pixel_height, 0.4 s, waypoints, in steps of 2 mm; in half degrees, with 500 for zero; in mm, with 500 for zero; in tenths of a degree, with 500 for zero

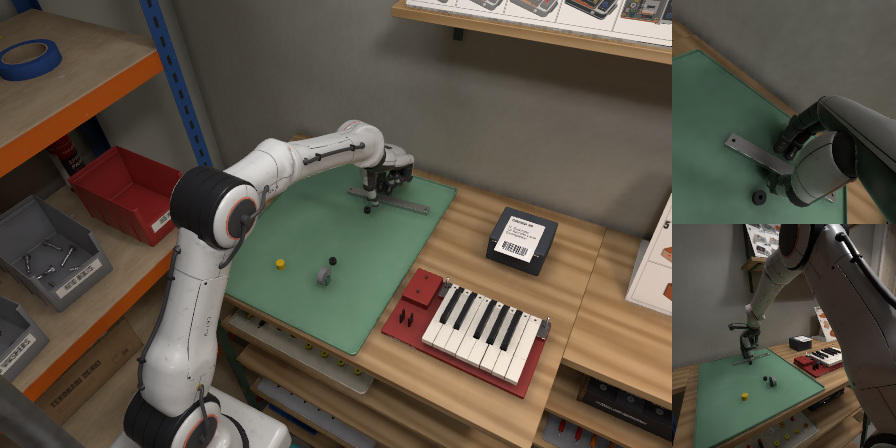R 37 893 970, -1 100 0, 49 1 87, 31, tips 22 40 177, 34 93 178, 9 93 178, -14 57 94, -31 56 84. Base. Camera 1801, -6 71 70, 100 9 0

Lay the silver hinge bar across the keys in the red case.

R379193453500500500501t500499500i500500500m500500501r500500500l501500500 B500500500
